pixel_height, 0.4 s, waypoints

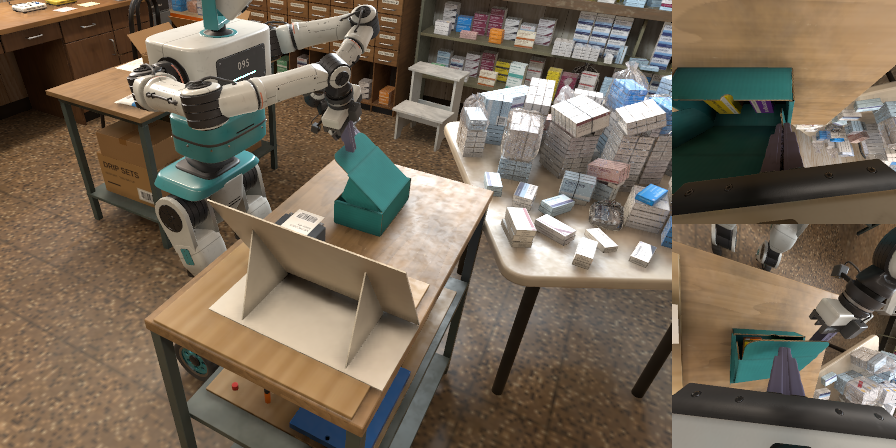R 57 608 1216, 19 91 38, 41 -42 81, 0. L 140 695 1311, 71 60 -36, 37 12 92, 2. Base. Camera 811, 2 58 82, 100 -3 0

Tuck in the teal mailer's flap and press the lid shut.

R349147200500500500500 L368148139505505498514 B500500500
